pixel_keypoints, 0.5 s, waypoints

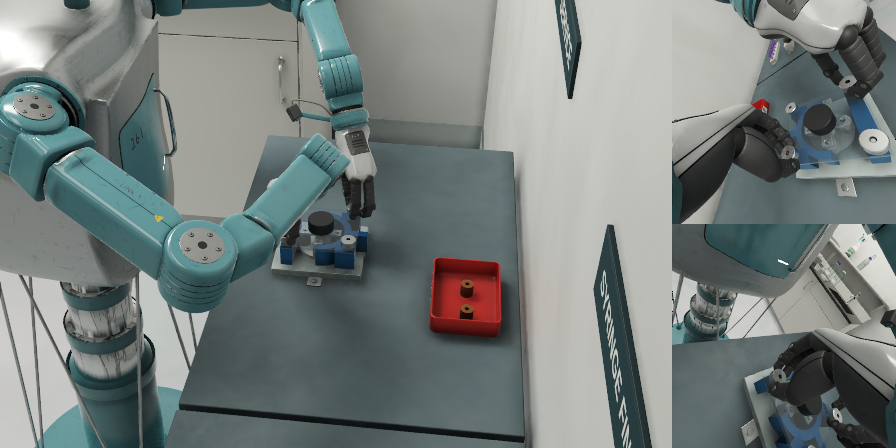R -82 15 1610, 0 80 60, -44 -54 72, 17, tips 15 31 124, 24 63 125, 7 63 125. L 31 -30 1672, -1 79 61, -38 -57 73, 17, tips 15 -30 124, 24 -62 125, 6 -62 124. Base. Camera 1062, 0 -80 -61

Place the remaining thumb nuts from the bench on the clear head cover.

R448424500447518503453507497t501514496i499493498m500493498 L518387500520469496515478503t500484495i499508498m500504499
